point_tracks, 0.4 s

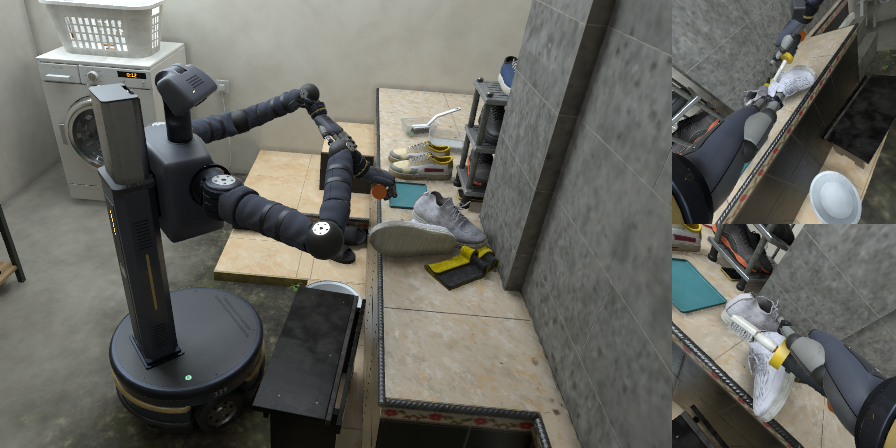R 143 -68 1511, 15 83 53, 97 -23 8, 0, tips 65 96 78, 21 43 89, 5 38 83, -11 38 78, -29 43 69. L -28 -239 1726, -4 94 35, -79 -25 57, 30, tips 55 -104 75, 27 -143 97, 4 -153 102, -18 -145 98, -40 -123 85. Base. Camera 1564, 6 -85 -53
0: (378.1, 165.2, 1.447)
1: (379.1, 201.4, 1.510)
2: (385.5, 199.9, 1.511)
3: (0.065, 0.096, 0.078)
4: (0.021, 0.043, 0.089)
5: (0.005, 0.038, 0.083)
6: (-0.011, 0.038, 0.078)
7: (-0.029, 0.043, 0.069)
10: (328.1, 119.2, 1.683)
11: (321.4, 152.9, 1.740)
12: (332.5, 155.3, 1.712)
13: (0.055, -0.104, 0.075)
14: (0.027, -0.143, 0.097)
15: (0.004, -0.153, 0.102)
16: (-0.018, -0.145, 0.098)
17: (-0.040, -0.123, 0.085)
base: (0.000, 0.000, 0.000)

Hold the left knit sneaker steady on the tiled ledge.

0: (378.0, 165.1, 1.447)
1: (379.0, 201.3, 1.510)
2: (385.3, 199.8, 1.511)
3: (0.064, 0.095, 0.080)
4: (0.021, 0.042, 0.082)
5: (0.005, 0.038, 0.076)
6: (-0.011, 0.037, 0.073)
7: (-0.029, 0.042, 0.067)
10: (328.0, 119.1, 1.683)
11: (321.4, 152.9, 1.740)
12: (332.5, 155.3, 1.711)
13: (0.056, -0.104, 0.075)
15: (0.004, -0.152, 0.103)
base: (0.009, 0.000, -0.036)
